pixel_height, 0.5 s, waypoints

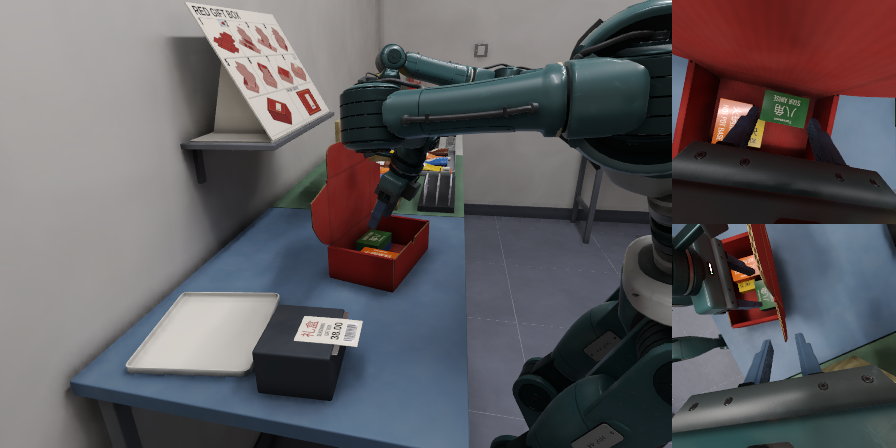R 95 228 1034, -16 94 -30, -87 1 49, 32. L 85 356 894, -36 91 21, 49 0 87, 67. Base. Camera 453, -2 38 92, 100 4 0

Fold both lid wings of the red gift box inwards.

R378146225 L362199177503562501465 B500500500
